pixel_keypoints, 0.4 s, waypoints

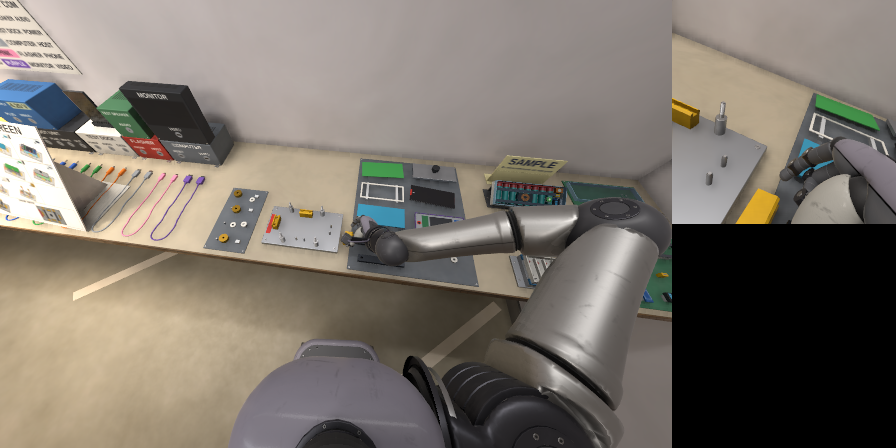R 44 29 645, -48 36 80, 24 -82 52, 36, tips 13 6 104, 13 73 105, 5 36 62, -8 34 56. Base. Head 2 58. Camera 599, 0 -53 -85

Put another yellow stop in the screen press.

R537498540510534532514507537t500501500i500499500m500500500r500500500 B500500500
